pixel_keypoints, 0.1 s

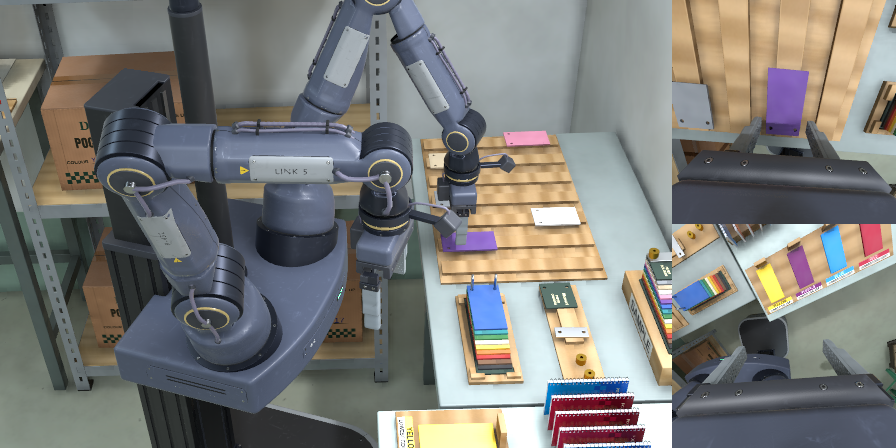R 69 94 1286, 4 79 61, -34 58 -74, 110. L 244 7 1843, 4 79 61, 1 61 -79, 64. Base. Camera 1170, -4 -79 -61

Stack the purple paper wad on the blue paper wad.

R548497500 L624433501623526501619488501 B500500500
